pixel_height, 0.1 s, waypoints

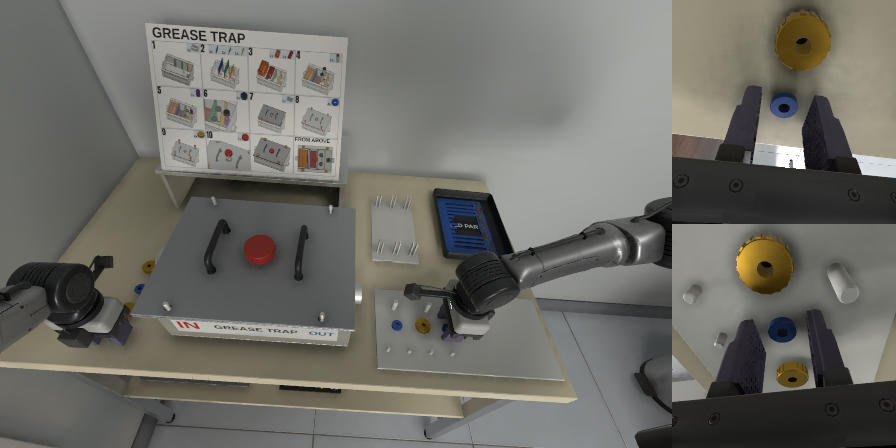R 266 591 260, 0 100 0, 4 0 100, 36. L -394 596 231, 0 100 0, 100 0 -4, 36. Base. Camera 615, 4 75 66, 100 -6 0

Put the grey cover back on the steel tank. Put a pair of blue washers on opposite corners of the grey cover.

R448326020500500500464 L111333015500500500464 B500500500
